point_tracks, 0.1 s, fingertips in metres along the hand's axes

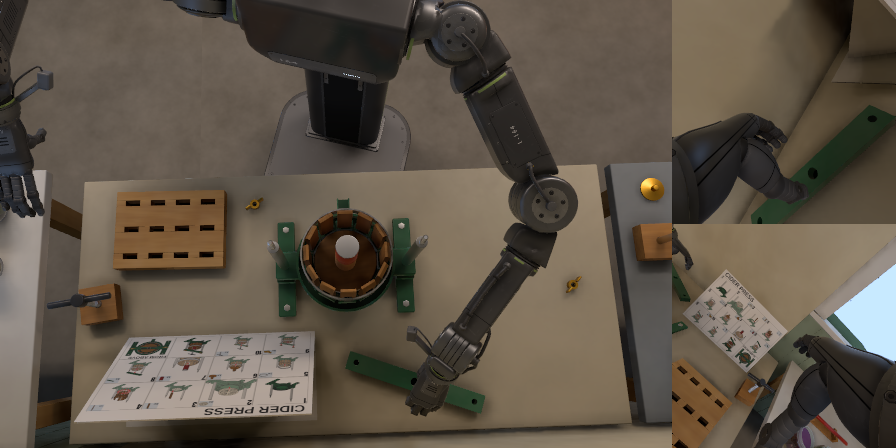R -483 -82 946, 1 31 95, 11 94 -31, 81, tips 13 -31 89, 18 110 90, 3 111 91, -10 111 88, -26 106 69. L 168 329 1177, 2 15 99, 38 -92 13, 58, tips 13 -4 105, 18 -74 106, 4 -75 105, -11 -75 102, -23 -76 91. Base. Camera 2048, 0 -21 -98
0: (0.9, 140.6, 0.832)
1: (43.5, 145.5, 0.962)
2: (40.5, 201.5, 0.931)
3 thumb: (0.013, -0.031, 0.089)
4 index: (0.018, 0.110, 0.090)
5 middle: (0.003, 0.111, 0.091)
6 ring: (-0.010, 0.111, 0.088)
7 little: (-0.026, 0.106, 0.069)
10: (424.8, 391.4, 1.059)
11: (423.7, 365.3, 1.183)
12: (409.9, 401.7, 1.172)
13 thumb: (0.013, -0.004, 0.105)
14 index: (0.018, -0.074, 0.106)
15 middle: (0.004, -0.075, 0.105)
16 ring: (-0.011, -0.075, 0.102)
17 little: (-0.023, -0.076, 0.091)
base: (0.000, 0.000, 0.000)

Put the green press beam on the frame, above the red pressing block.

0: (0.9, 140.4, 0.832)
1: (43.4, 145.4, 0.962)
2: (40.4, 201.4, 0.931)
5 middle: (0.003, 0.110, 0.091)
10: (422.1, 389.4, 1.101)
11: (421.4, 364.8, 1.225)
12: (408.3, 400.1, 1.214)
14 index: (0.018, -0.075, 0.106)
17 little: (-0.023, -0.077, 0.091)
